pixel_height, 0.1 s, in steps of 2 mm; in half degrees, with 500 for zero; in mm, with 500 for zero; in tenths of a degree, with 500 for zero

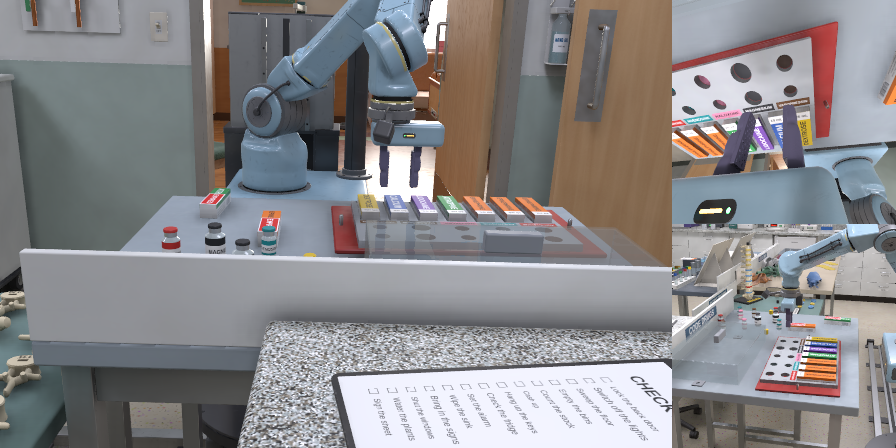R 86 224 954, 0 100 0, -100 0 -3, 33. Base. Camera 1189, 1 30 95, 100 -3 0

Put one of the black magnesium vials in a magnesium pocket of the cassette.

R360182482500500500500 B500500500
